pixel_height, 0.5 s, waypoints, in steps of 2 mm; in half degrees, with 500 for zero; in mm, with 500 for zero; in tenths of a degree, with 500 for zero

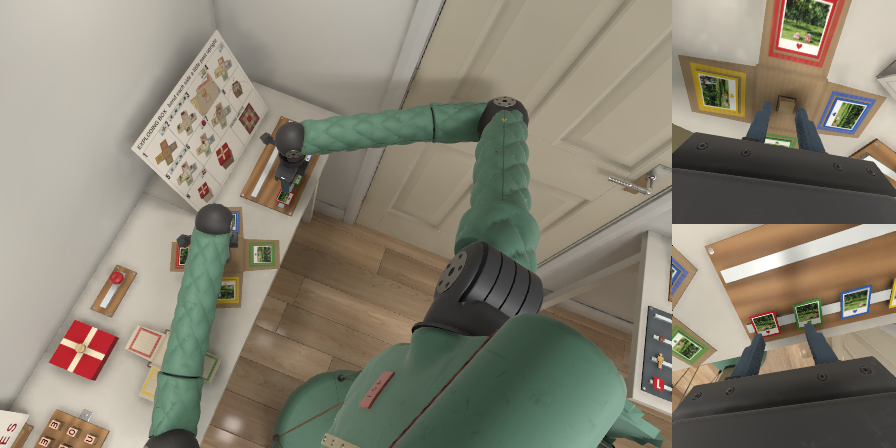R 15 1204 638, 1 100 0, 38 0 93, 56. L -156 1237 424, 0 100 0, -3 0 100, 34. Base. Camera 2076, 11 92 39, 99 -12 0

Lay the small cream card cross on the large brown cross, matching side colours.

R289179437 L184297435501526501540 B500500500
